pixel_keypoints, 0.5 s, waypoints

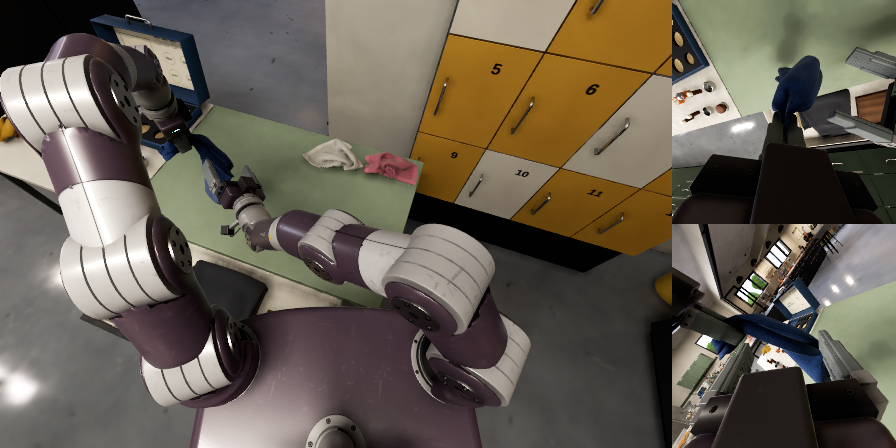R -275 -138 765, -51 -73 45, 66 -1 75, 94. L -368 -191 723, -12 34 93, 60 77 -20, 9. Base. Head 0 60. Camera 1061, 0 -50 -87

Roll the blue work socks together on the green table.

R404478490357432481401426477 L326329501350385502345375500 B500500500
